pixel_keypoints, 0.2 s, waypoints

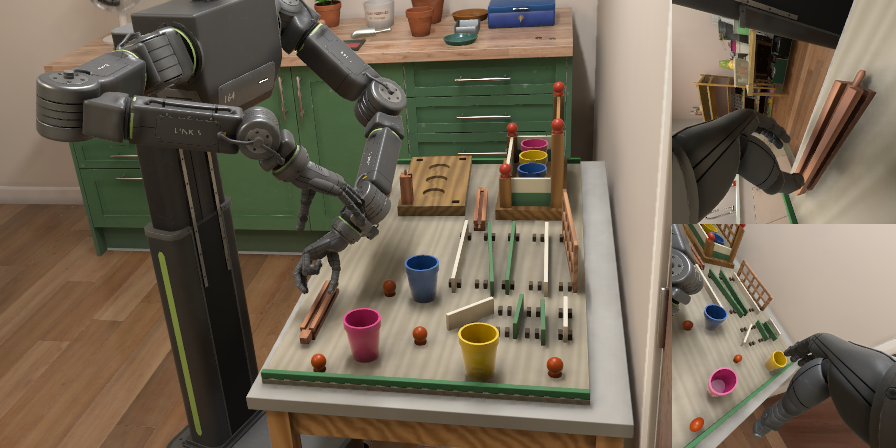R -10 -5 1401, 10 90 43, 98 -16 10, 81, tips 13 -10 103, 18 89 104, 3 90 105, -11 90 102, -24 88 86. L -37 130 1692, -8 98 -20, 96 2 -28, 42, tips 12 -12 104, 19 -66 105, 5 -67 106, -8 -34 55, -18 -33 50. Base. Camera 910, -10 -90 -43

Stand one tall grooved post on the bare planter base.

R485395500 L488529509495615509469613508t501499500m500500500r500500500l500500500 B500500500
